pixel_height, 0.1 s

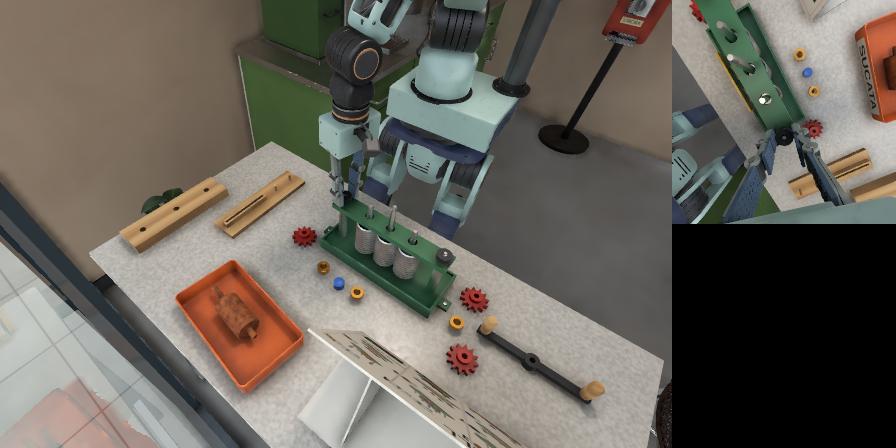R 33 512 547, 0 100 0, -78 0 -62, 28. Base. Camera 671, 2 75 67, 100 -2 0

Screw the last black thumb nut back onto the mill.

R345193156500559500494
